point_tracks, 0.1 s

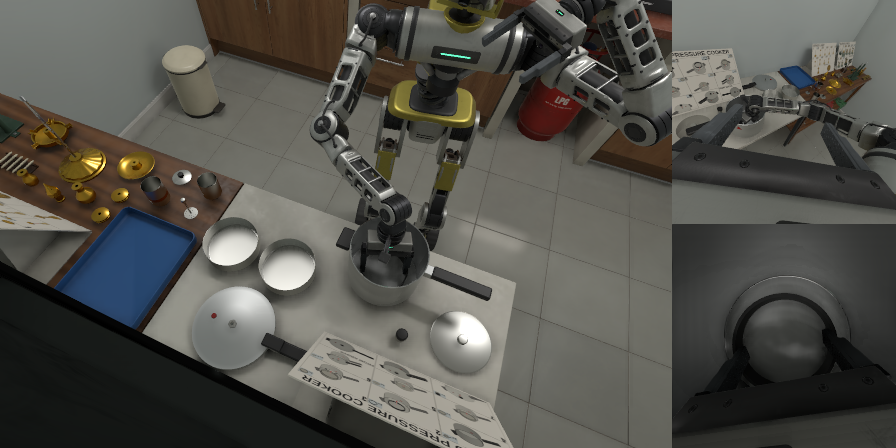R 130 119 987, -3 73 69, -100 -6 2, 102. L 335 -328 713, -83 53 18, -42 -80 43, 110. Base. Camera 941, 2 -51 -86
0: (389.0, 235.8, 0.904)
1: (405.6, 268.1, 0.986)
2: (360.6, 265.4, 0.988)
10: (563.3, 17.5, 0.692)
11: (485.9, 36.7, 0.741)
12: (527.0, 76.8, 0.685)
base: (0.000, 0.000, 0.000)

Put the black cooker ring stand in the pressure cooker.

0: (388.4, 237.6, 0.913)
1: (405.5, 269.6, 0.994)
2: (359.7, 266.8, 0.996)
10: (563.3, 17.5, 0.692)
11: (485.9, 36.6, 0.741)
12: (527.0, 76.7, 0.685)
